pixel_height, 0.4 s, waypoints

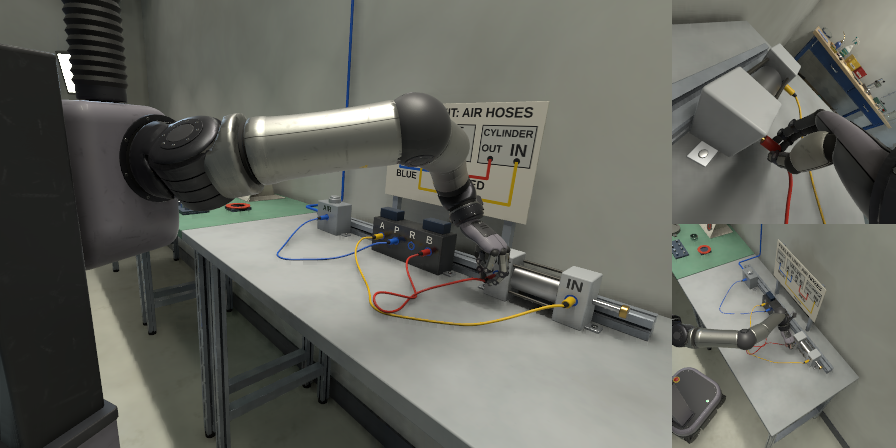R 310 265 646, 7 100 5, 53 1 -85, 7, tips 12 30 104, 19 50 105, 6 49 105, -9 36 47. Base. Camera 319, 1 26 97, 100 -5 0

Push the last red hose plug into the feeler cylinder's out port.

R490275054500500500493t506537478i497480491m498483491r500500501 B500500500
